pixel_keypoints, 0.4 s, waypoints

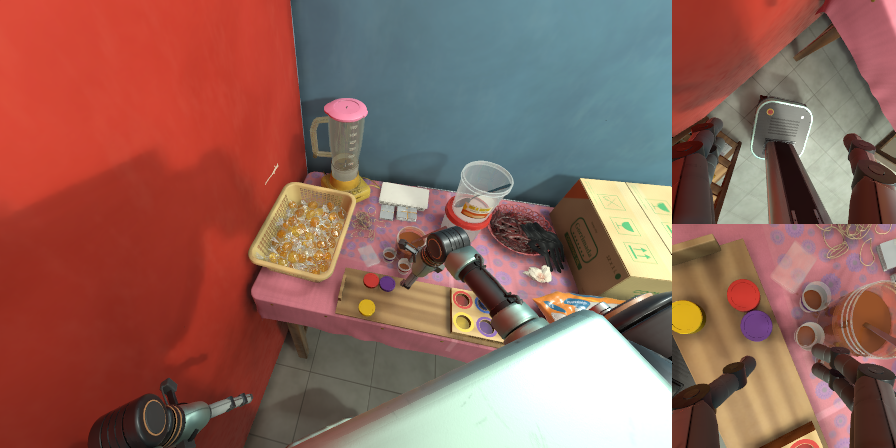R 216 140 882, -14 41 90, 52 -74 42, 60, tips 0 -39 145, 12 38 146, -12 38 146. L -249 403 615, 15 51 85, 83 -52 17, 126, tips 0 75 145, 12 -74 147, -12 -74 147. Base. Camera 863, 0 -62 -79

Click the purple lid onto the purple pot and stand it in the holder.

R565539510555592483560553505t500499500i500501500m500500500 L344797500 B500500500
